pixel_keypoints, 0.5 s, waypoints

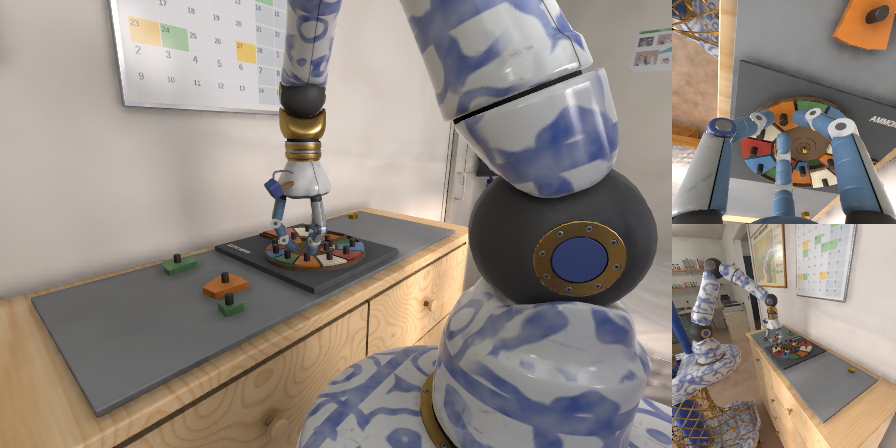R -56 34 609, -1 96 29, -58 -24 77, 24, tips 0 -21 147, 18 10 147, -17 9 146. Base. Camera 266, 2 -96 -27

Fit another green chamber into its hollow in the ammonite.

R410428319411556305418539343t500500500i500500500m499500500 B500500500
